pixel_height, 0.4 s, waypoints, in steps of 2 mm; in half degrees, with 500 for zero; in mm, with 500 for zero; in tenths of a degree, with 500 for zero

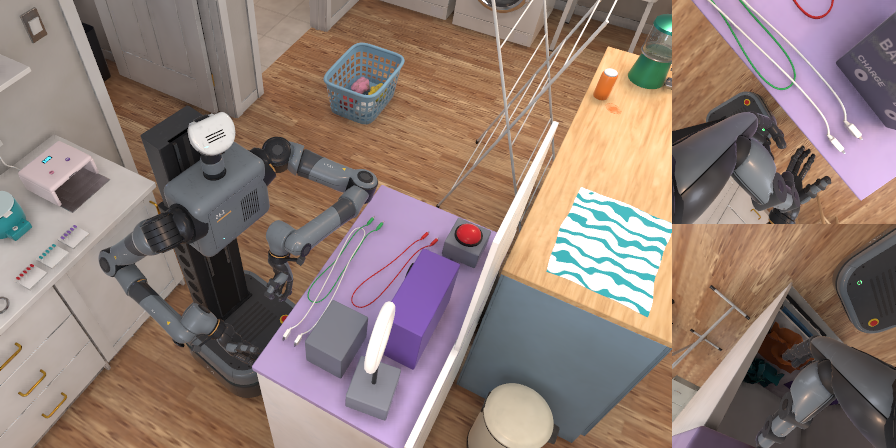R -241 1659 804, 93 5 -36, 0 99 13, 96, tips 17 -13 122, 29 106 123, 6 107 125, -18 107 121. L -183 1508 916, -41 56 -72, -32 -83 -46, 20, tips 18 -21 108, 26 -71 109, 6 -44 75, -13 -40 67. Base. Camera 2421, 0 78 63, 100 -1 0

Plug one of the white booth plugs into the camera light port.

R255355381500500500500 L276306450492567411500t500500500i500500500m500500500r500500500 B500500500
